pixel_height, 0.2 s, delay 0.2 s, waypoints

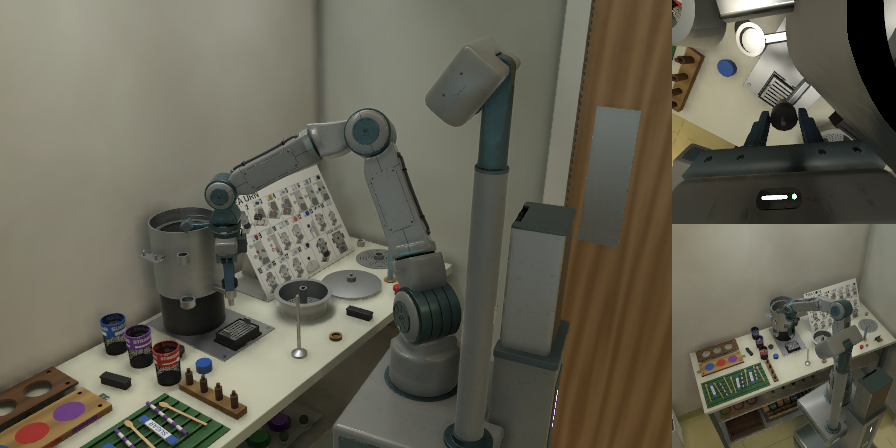R -255 687 1340, 0 100 0, -12 0 99, 41. Base. Camera 842, 0 38 93, 100 1 0

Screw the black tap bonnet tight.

R229280155500579500494 B500500500
